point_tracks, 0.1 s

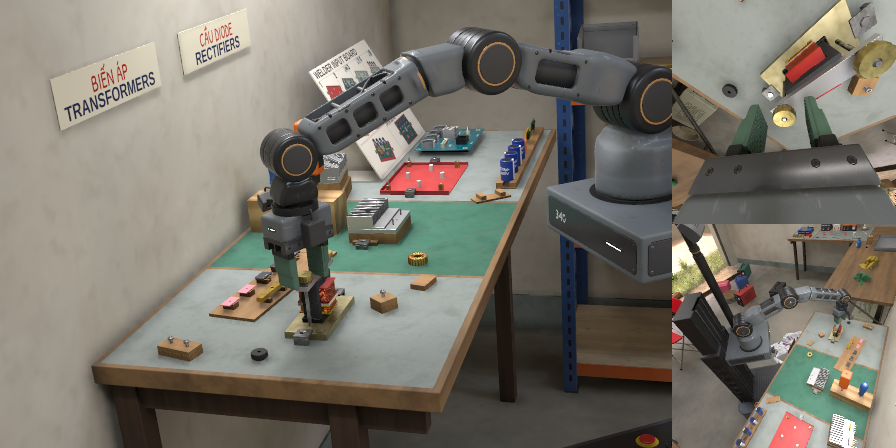R -50 75 1427, 10 94 33, 74 -30 60, 48. Base. Camera 644, -10 -94 -33
0: (293.3, 197.8, 1.388)
1: (285.3, 279.5, 1.407)
2: (319.3, 264.9, 1.448)
base: (0.000, 0.000, 0.000)

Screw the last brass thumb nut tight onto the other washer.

0: (293.1, 197.4, 1.387)
1: (293.0, 276.0, 1.415)
2: (311.7, 267.5, 1.439)
